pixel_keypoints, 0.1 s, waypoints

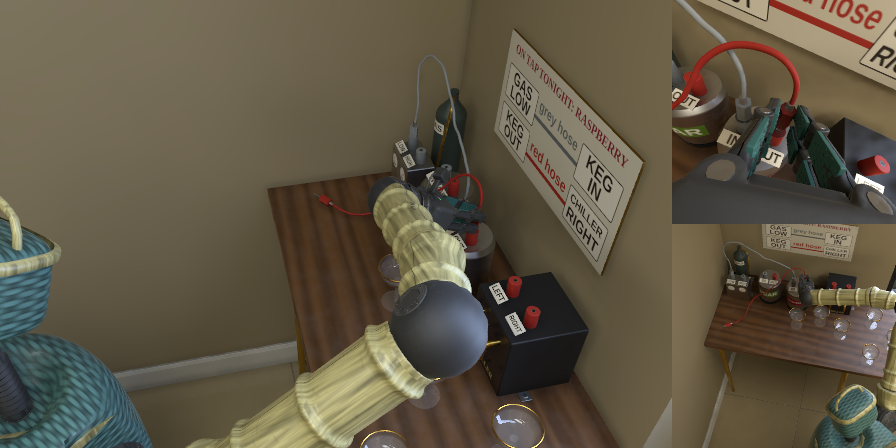R 280 -13 1375, 78 14 62, 43 60 -68, 21. Base. Camera 1139, 0 -75 -66

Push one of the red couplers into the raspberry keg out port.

R592490512628499507633508518 B500500500
